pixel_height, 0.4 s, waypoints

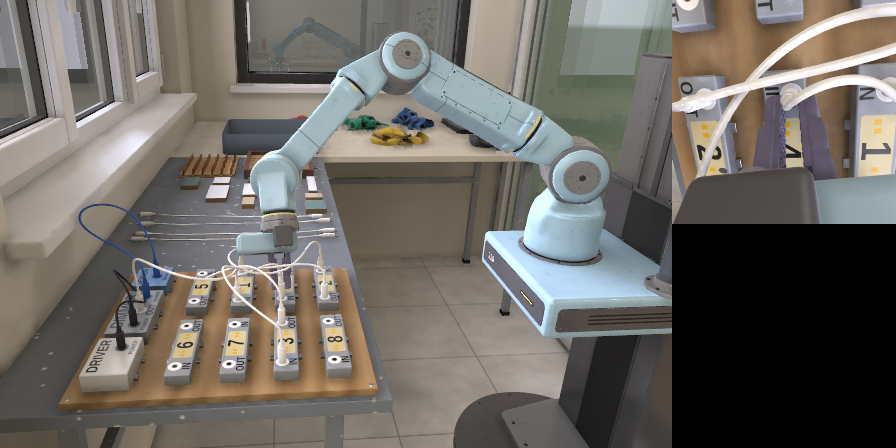R -83 443 828, 10 85 -52, -98 -1 -22, 10. Camera 500, 1 37 93, 100 -2 0

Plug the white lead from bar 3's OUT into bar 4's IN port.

R283289042500500500490
